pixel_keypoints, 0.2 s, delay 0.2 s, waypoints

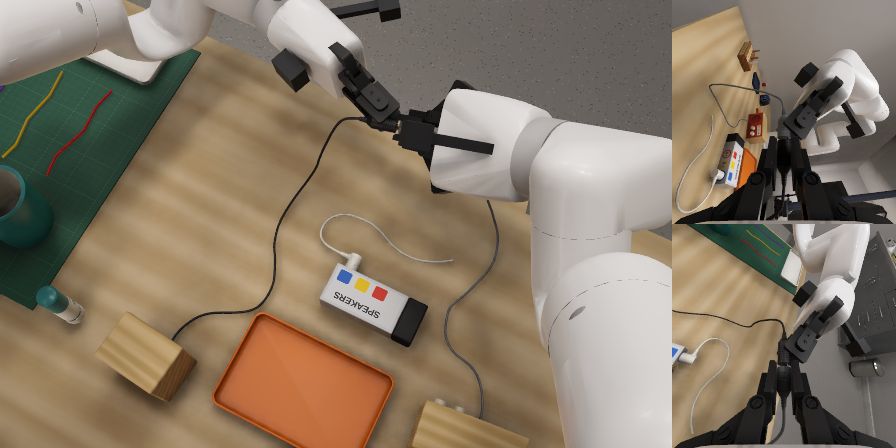R 90 -100 782, -63 -25 73, 18 -97 -18, 15. L 45 -135 817, 65 72 -27, -13 -24 -96, 15. Camera 896, 0 -34 -94

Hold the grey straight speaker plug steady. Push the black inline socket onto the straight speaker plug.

R667389503574374499577347502 L475221499542318507543328489
